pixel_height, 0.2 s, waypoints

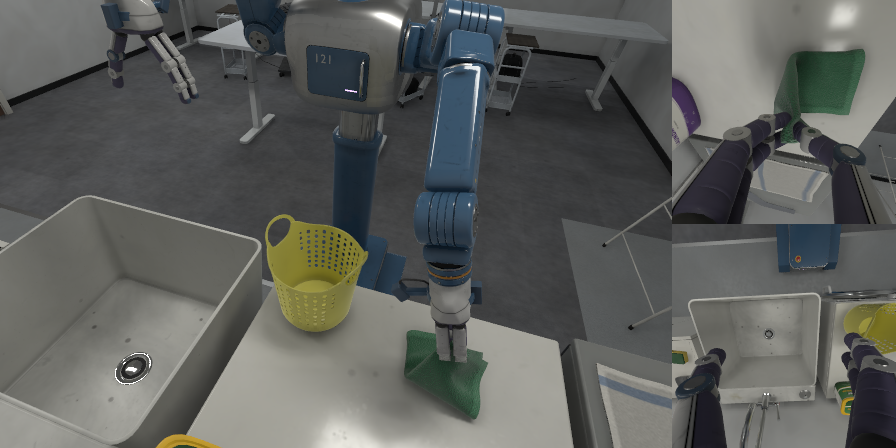R -315 258 651, 0 100 0, 95 0 -31, 126, tips 0 -75 146, 12 74 147, -12 74 147. L 204 525 307, 22 95 -24, 30 17 94, 0, tips 0 15 146, 12 0 147, -12 0 147. Camera 650, 2 66 75, 100 -4 0

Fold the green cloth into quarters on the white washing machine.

R151085392500500500500 L443365108495517503500t500485494i500510495m500510495
